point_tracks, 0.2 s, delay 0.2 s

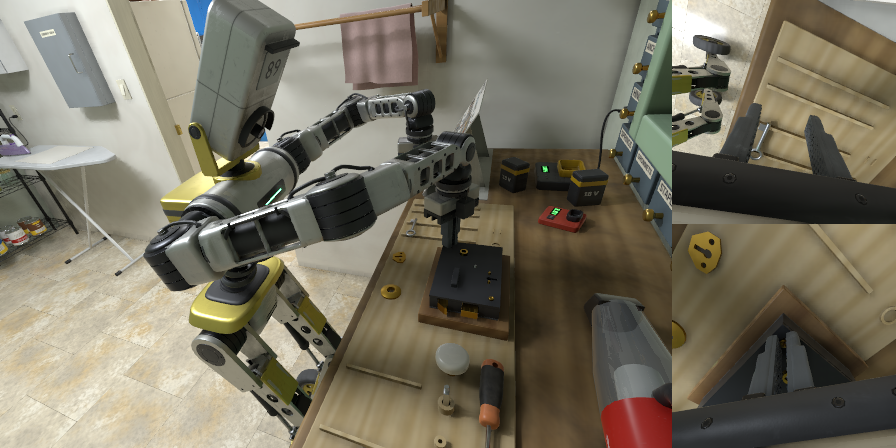R 250 35 758, 13 84 52, 84 -38 39, 7. L 233 -119 955, 14 84 52, 97 0 -26, 45. Base. Camera 539, -14 -84 -52
0: (451.2, 190.1, 0.695)
1: (444.4, 241.3, 0.753)
2: (453.2, 236.4, 0.763)
10: (418.7, 137.9, 0.893)
11: (431.3, 179.7, 0.947)
12: (407.2, 180.4, 0.964)
base: (0.000, 0.000, 0.000)

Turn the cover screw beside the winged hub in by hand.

0: (451.9, 190.0, 0.695)
1: (444.7, 238.4, 0.761)
2: (454.3, 239.3, 0.754)
10: (418.7, 137.9, 0.893)
11: (431.4, 179.7, 0.947)
12: (407.3, 180.4, 0.964)
